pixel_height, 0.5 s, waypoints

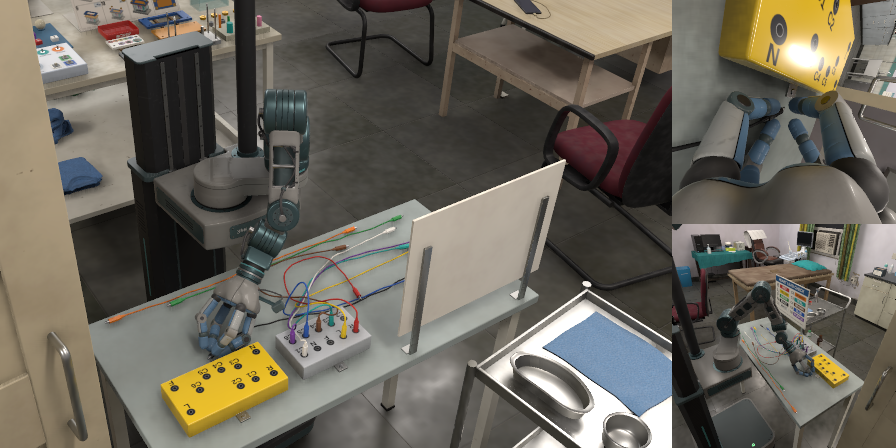R -203 1264 1236, -39 64 -66, -83 -55 -3, 23, tips 0 -20 157, 22 0 158, 0 22 158, -21 0 157. Base. Camera 1289, 3 60 80, 100 -5 0

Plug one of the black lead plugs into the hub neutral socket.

R214347020500500500490t500504499i494500498m500494498r504500499 B500500500
